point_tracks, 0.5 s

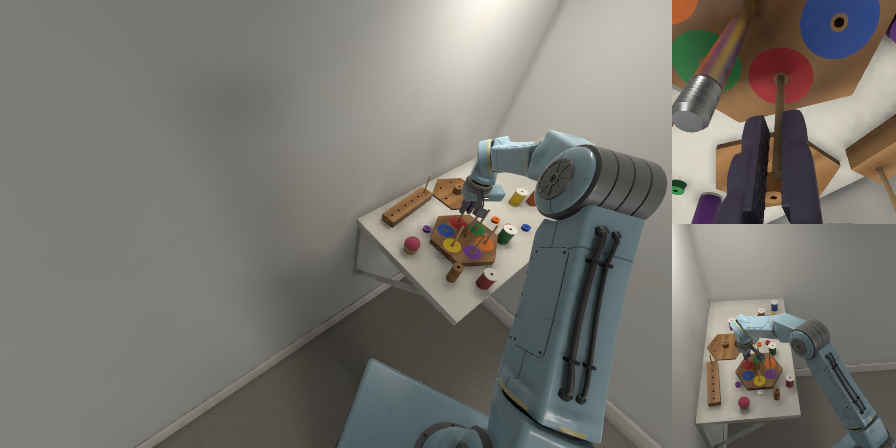R 392 -45 787, 0 64 77, -100 -2 1, 10. Base. Camera 655, 0 -65 -76
0: (480.8, 177.9, 0.694)
1: (468.5, 208.4, 0.786)
2: (458.7, 208.3, 0.787)
base: (0.000, 0.000, 0.000)

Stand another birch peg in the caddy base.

0: (482.3, 172.5, 0.684)
1: (470.3, 204.0, 0.776)
2: (459.0, 204.0, 0.776)
